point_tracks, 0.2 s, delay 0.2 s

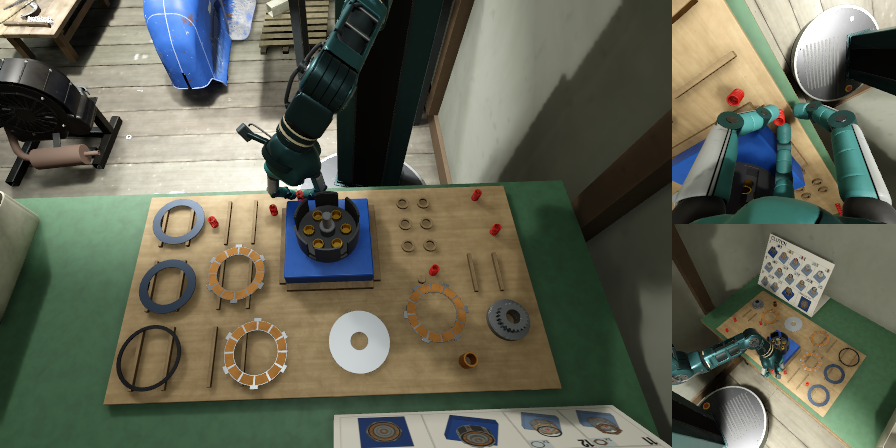R -70 -67 702, 1 39 92, 84 -50 20, 19, tips 0 -16 153, 18 10 152, -14 8 152. Base. Camera 1450, -1 -46 -89
0: (291.2, 152.6, 0.591)
1: (289.6, 192.9, 0.698)
2: (307.1, 183.2, 0.706)
3: (0.000, -0.016, 0.153)
4: (0.018, 0.010, 0.152)
5: (-0.014, 0.008, 0.152)
base: (0.000, 0.000, 0.000)

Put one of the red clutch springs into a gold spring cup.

0: (290.4, 147.7, 0.580)
1: (289.7, 189.0, 0.687)
2: (305.8, 180.0, 0.695)
3: (0.000, -0.013, 0.153)
4: (0.018, 0.011, 0.152)
5: (-0.011, 0.006, 0.151)
